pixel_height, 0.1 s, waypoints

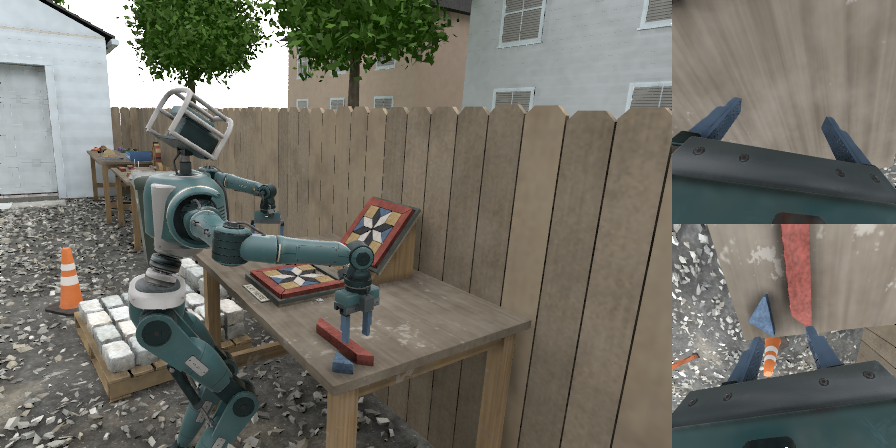R 69 528 1042, 1 100 0, 78 -1 62, 58. L -280 521 1892, 0 100 -1, -100 0 -7, 110. Base. Camera 623, 1 23 97, 100 -3 0

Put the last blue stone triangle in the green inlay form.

R355333095500500500500 L267238102500500499500 B501527460
